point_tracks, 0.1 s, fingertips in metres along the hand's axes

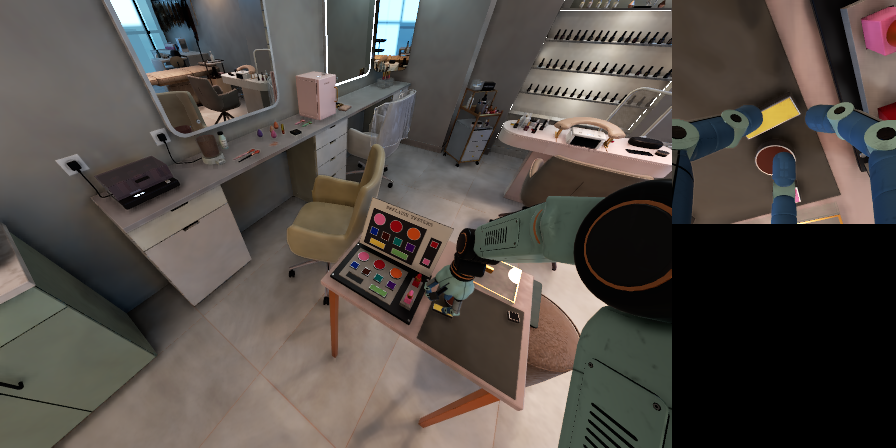R 319 232 676, -1 72 69, -5 -69 72, 36, tips 0 -26 147, 22 13 147, -23 13 147. Base. Camera 689, 0 -72 -69
0: (455.9, 277.7, 0.593)
1: (444.5, 308.9, 0.655)
2: (437.3, 291.3, 0.696)
3 thumb: (0.000, -0.026, 0.147)
4 index: (0.022, 0.013, 0.147)
5 middle: (-0.023, 0.013, 0.147)
base: (0.000, 0.000, 0.000)

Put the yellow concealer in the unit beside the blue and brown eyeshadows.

0: (455.9, 279.1, 0.601)
1: (444.8, 309.8, 0.663)
2: (437.7, 292.3, 0.704)
4 index: (0.023, 0.014, 0.147)
5 middle: (-0.023, 0.014, 0.147)
